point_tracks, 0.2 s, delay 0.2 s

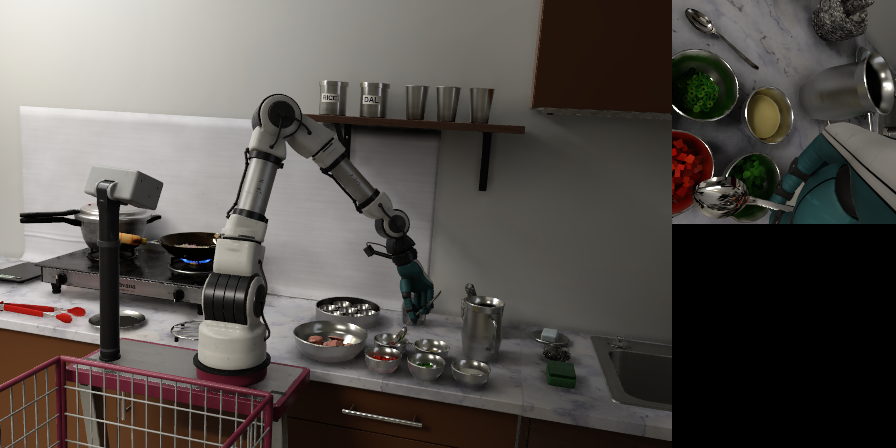R 194 230 1561, -4 91 -40, 66 33 67, 0, tips 16 43 122, 22 56 126, 5 33 90, -10 43 110. Camera 641, 5 -98 -17
0: (413.1, 270.2, 1.609)
1: (411.2, 315.1, 1.554)
2: (415.9, 316.9, 1.567)
3: (0.016, 0.043, 0.122)
4: (0.022, 0.056, 0.126)
5: (0.005, 0.033, 0.090)
6: (-0.010, 0.043, 0.110)

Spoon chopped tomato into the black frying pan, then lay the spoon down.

0: (397.4, 280.0, 1.647)
1: (404.2, 320.7, 1.573)
2: (409.1, 322.5, 1.586)
3: (0.013, 0.049, 0.119)
4: (0.021, 0.052, 0.125)
5: (0.006, 0.034, 0.093)
6: (-0.010, 0.039, 0.108)
